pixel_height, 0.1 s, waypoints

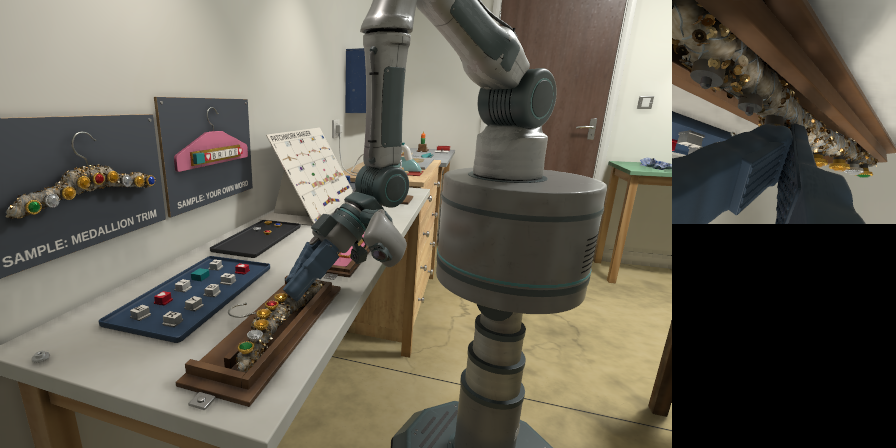R -72 301 617, -63 65 -43, 44 -16 -88, 0. Base. Camera 350, 0 29 96, 100 0 0

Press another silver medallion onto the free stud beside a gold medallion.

R292280065500500500500 B500500500
